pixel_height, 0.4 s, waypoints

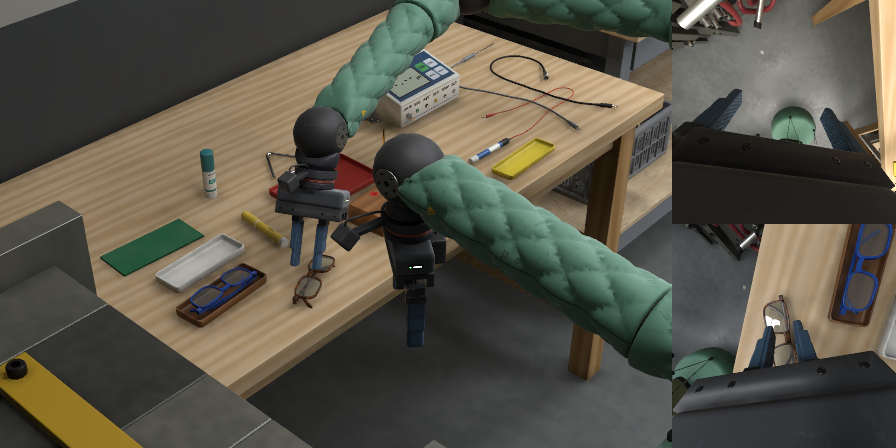R -73 1040 1435, -14 89 -43, -95 0 30, 26. L 72 879 1103, 0 100 0, -10 0 100, 110. Camera 1097, -1 56 83, 100 2 0

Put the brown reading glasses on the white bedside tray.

R307258055500500500500 L406308217
